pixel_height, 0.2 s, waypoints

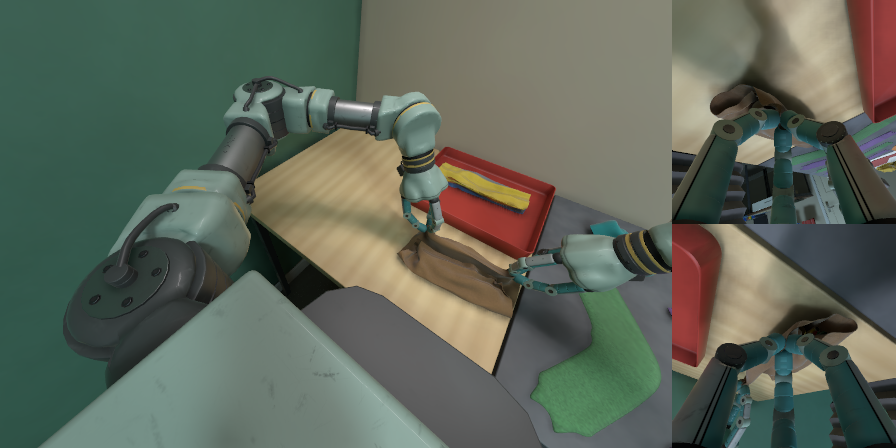R 372 415 213, -33 90 28, -61 2 -79, 1, tips 0 -8 147, 5 6 148, -9 5 144. L 216 408 333, 34 90 -27, 70 -4 71, 2, tips 0 4 147, 8 -8 147, -9 -7 145. Base. Camera 481, 0 77 64, 100 0 0

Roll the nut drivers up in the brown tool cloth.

R519274067509482497501t500516491i482486487m511493493 L427225074504518492499t500485491i483513488m513508492 B500500500
